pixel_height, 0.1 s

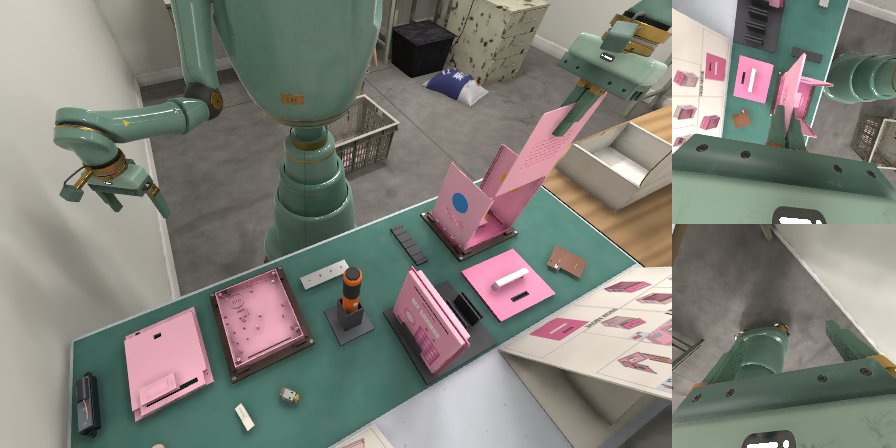R -445 546 469, 0 100 0, -99 0 15, 110. L 368 301 440, -24 96 -12, -44 0 90, 1. Camera 637, 1 79 62, 100 -1 0

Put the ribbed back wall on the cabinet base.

R140208090500500500500 L555129330500500500499
